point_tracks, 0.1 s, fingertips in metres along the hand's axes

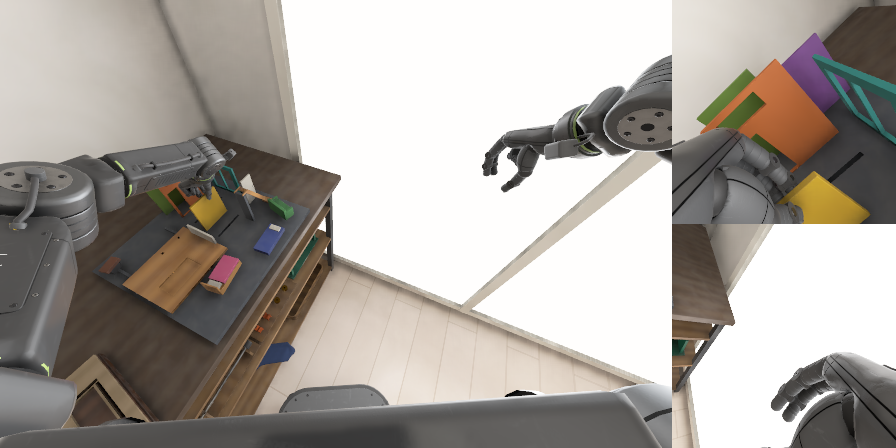R 287 -81 435, 0 61 79, -23 -77 60, 29, tips 13 19 105, 20 60 105, 6 60 105, -8 34 56, -18 33 50. L -381 -84 729, 0 61 79, 91 33 -26, 0, tips 12 -33 104, 20 -46 105, 4 -46 105, -8 -33 52, -18 -33 46. Base. Camera 642, 0 -61 -79
0: (543.5, 110.3, 0.340)
1: (507.3, 186.3, 0.420)
2: (489.9, 167.9, 0.449)
3 thumb: (0.013, 0.019, 0.105)
4 index: (0.020, 0.060, 0.105)
5 middle: (0.006, 0.060, 0.105)
6 ring: (-0.008, 0.034, 0.056)
7 little: (-0.018, 0.033, 0.050)
10: (186.4, 161.5, 0.634)
11: (208.3, 195.5, 0.726)
12: (203.1, 193.5, 0.732)
13 thumb: (0.012, -0.033, 0.104)
14 index: (0.020, -0.046, 0.105)
15 middle: (0.004, -0.046, 0.105)
16 ring: (-0.008, -0.033, 0.052)
17 little: (-0.018, -0.033, 0.046)
base: (0.000, 0.000, 0.000)

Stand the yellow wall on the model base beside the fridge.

0: (543.5, 110.4, 0.340)
1: (507.3, 186.3, 0.420)
2: (489.9, 167.9, 0.449)
7 little: (-0.017, 0.033, 0.050)
10: (186.3, 161.5, 0.634)
11: (208.4, 195.5, 0.726)
12: (203.0, 193.4, 0.732)
13 thumb: (0.017, -0.065, 0.086)
14 index: (0.016, -0.030, 0.097)
15 middle: (0.004, -0.030, 0.096)
16 ring: (-0.008, -0.033, 0.049)
17 little: (-0.018, -0.035, 0.044)
